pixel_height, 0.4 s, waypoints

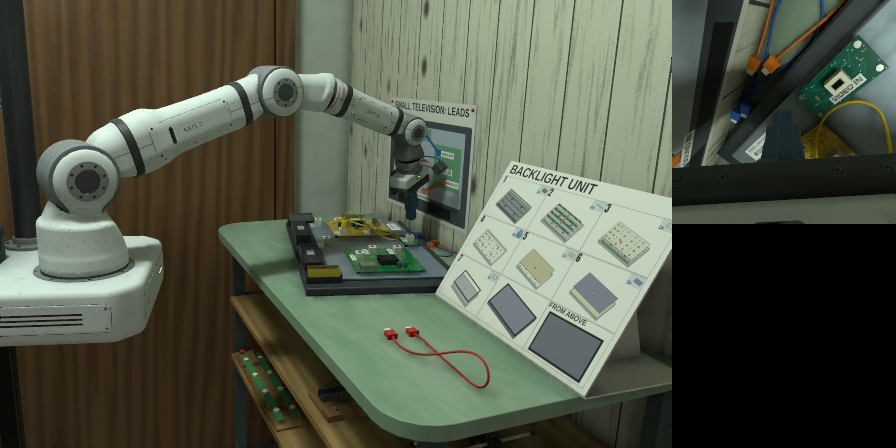R 197 342 1522, 11 97 24, -58 26 -78, 0. Base. Camera 426, 1 24 97, 100 -2 0

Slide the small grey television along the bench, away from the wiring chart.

R413220066472448464500 B500500500
